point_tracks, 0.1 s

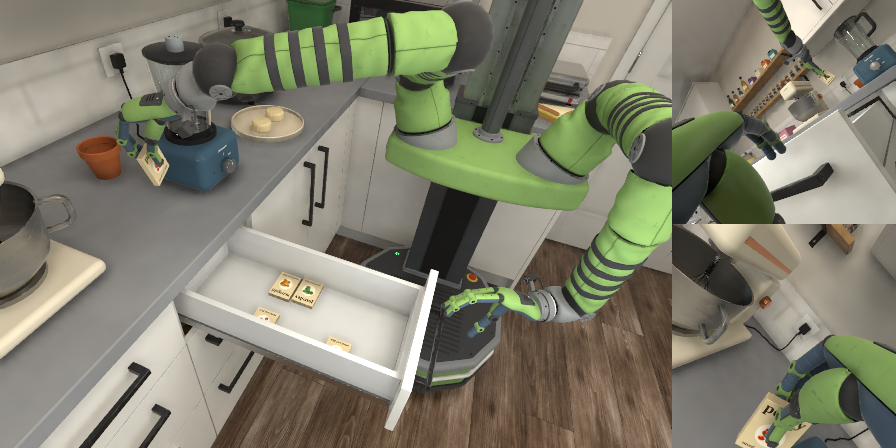R -349 -128 706, -32 52 79, -94 -27 -20, 10, tips 15 31 147, 23 56 143, 6 56 143. L 272 212 807, -81 51 29, 57 55 61, 118, tips 15 28 141, 23 -111 144, 6 -110 144. Camera 747, 8 -75 -65
0: (145.9, 106.9, 0.611)
1: (159.6, 157.8, 0.709)
2: (143.0, 152.9, 0.703)
3: (0.015, 0.031, 0.147)
4: (0.023, 0.056, 0.143)
5: (0.006, 0.056, 0.143)
10: (512.6, 295.5, 0.772)
11: (471.1, 332.5, 0.849)
12: (448.1, 307.5, 0.764)
13: (0.015, 0.028, 0.141)
14: (0.023, -0.111, 0.144)
15: (0.006, -0.110, 0.144)

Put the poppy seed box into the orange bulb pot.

0: (128.1, 94.6, 0.619)
1: (137.4, 143.5, 0.716)
2: (127.6, 138.3, 0.714)
3: (0.015, 0.039, 0.146)
4: (0.021, 0.046, 0.140)
5: (0.005, 0.051, 0.141)
10: (506.5, 298.5, 0.783)
11: (465.8, 334.6, 0.860)
12: (442.8, 310.3, 0.775)
13: (0.015, 0.027, 0.141)
